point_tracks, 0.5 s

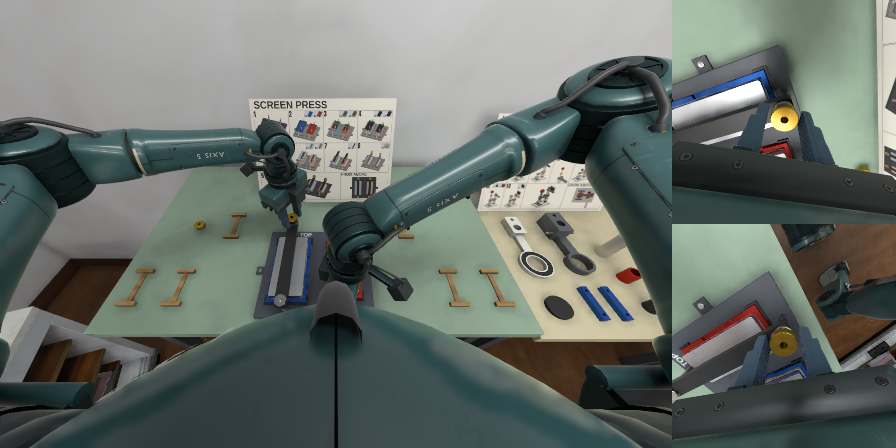R 18 143 442, -1 64 77, -30 73 -61, 36. L -114 -17 575, 0 64 77, 53 -65 54, 36. Base. Head 0 50. Camera 523, 0 -64 -77
0: (347.1, 265.7, 0.350)
1: (348.0, 283.0, 0.459)
2: (340.2, 309.5, 0.425)
10: (282.2, 179.6, 0.483)
11: (297.5, 209.8, 0.590)
12: (283.7, 223.7, 0.560)
base: (0.000, 0.000, 0.000)
head: (0.000, 0.874)

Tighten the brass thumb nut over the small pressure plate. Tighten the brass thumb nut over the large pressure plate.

0: (346.8, 265.9, 0.350)
1: (346.3, 286.5, 0.454)
2: (342.0, 305.8, 0.429)
10: (282.4, 179.7, 0.483)
11: (290.2, 210.9, 0.588)
12: (291.6, 222.4, 0.563)
head: (-0.002, 0.872)
